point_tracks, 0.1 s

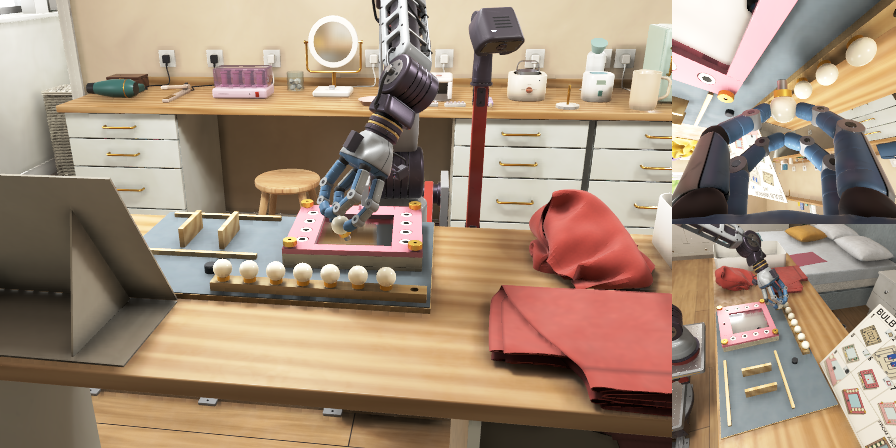R 0 -14 1070, -48 87 -2, 55 29 -78, 23, tips 18 -20 146, 18 19 146, -18 6 141, -18 -5 142. Base. Camera 1314, -2 -93 -37
0: (369.7, 151.9, 1.071)
1: (327.8, 211.1, 1.087)
2: (342.1, 218.5, 1.053)
3: (0.018, -0.020, 0.146)
4: (0.018, 0.019, 0.146)
5: (-0.018, 0.006, 0.141)
6: (-0.018, -0.005, 0.142)
base: (0.000, 0.000, 0.000)

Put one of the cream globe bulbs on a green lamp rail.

0: (365.0, 153.9, 1.112)
1: (315.2, 202.2, 1.125)
2: (320.8, 207.4, 1.100)
3: (0.018, -0.002, 0.139)
4: (0.018, -0.005, 0.136)
5: (-0.018, -0.004, 0.137)
6: (-0.018, 0.005, 0.137)
